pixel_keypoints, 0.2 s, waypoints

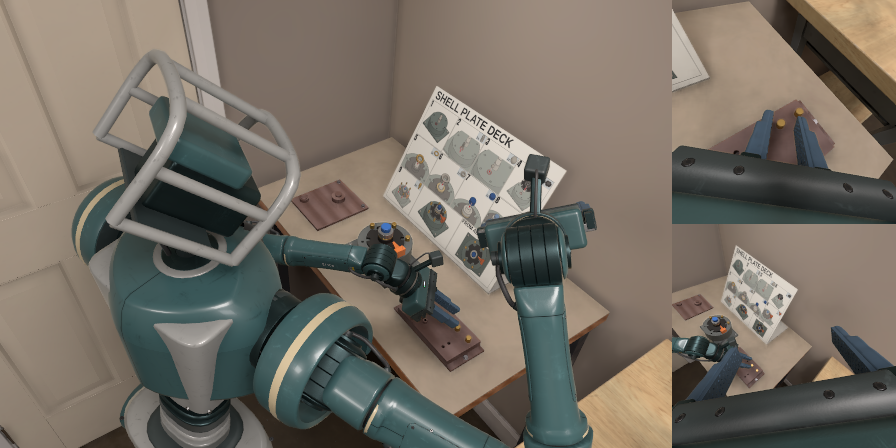R 276 -7 787, 33 -19 93, 91 -19 -36, 110. L 248 195 1211, 77 56 30, -21 67 -71, 27. Base. Camera 1037, -1 -73 -68

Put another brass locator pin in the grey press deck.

R696518500 L579602512 B500500500
